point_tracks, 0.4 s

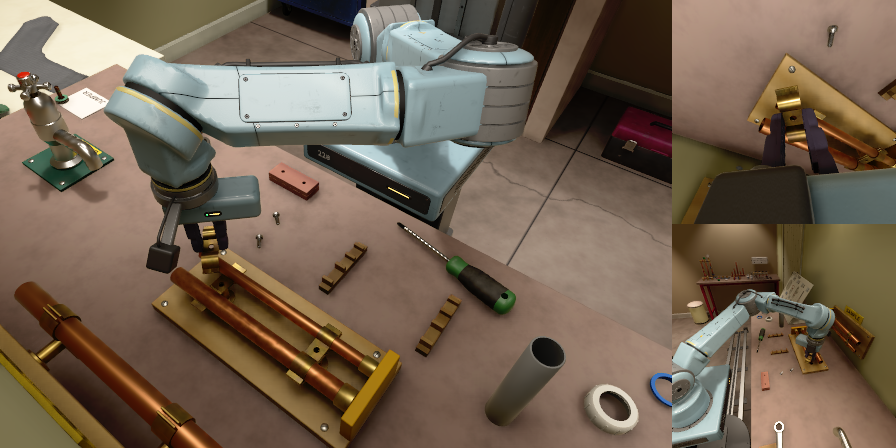R -167 22 576, -3 67 75, 99 -10 13, 19. Camera 530, 3 -66 -75
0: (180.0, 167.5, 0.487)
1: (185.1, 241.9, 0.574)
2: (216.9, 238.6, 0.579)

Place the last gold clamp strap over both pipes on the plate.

0: (182.7, 174.3, 0.475)
1: (191.8, 245.5, 0.566)
2: (216.2, 248.7, 0.564)
